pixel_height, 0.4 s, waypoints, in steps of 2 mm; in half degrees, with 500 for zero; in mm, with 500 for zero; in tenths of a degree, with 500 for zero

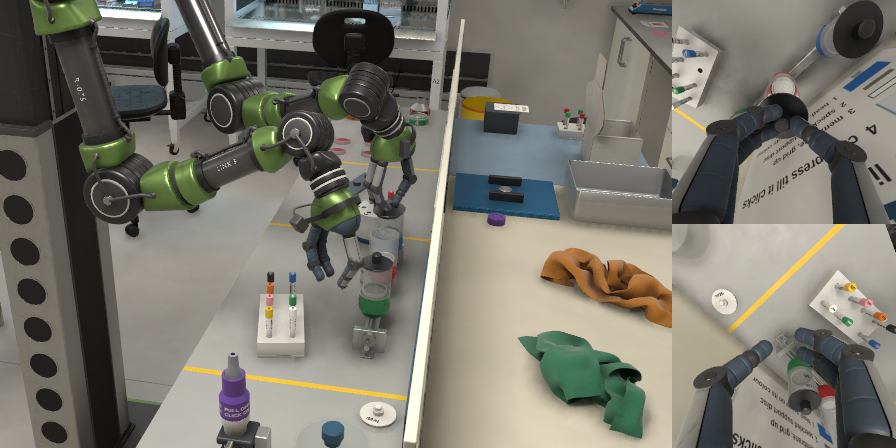R 16 610 1083, 0 100 0, -70 0 71, 24, tips 0 -21 146, 12 20 146, -12 20 147. L 121 577 1314, 0 100 0, 85 0 53, 7, tips 0 13 145, 12 -10 146, -12 -12 146. Base. Camera 1622, 1 43 90, 100 -3 0

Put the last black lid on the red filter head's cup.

R333274506500500500499t500500500i500500500m500500500 L385220500499500500493t500490497i500509496m500509496 B500500500
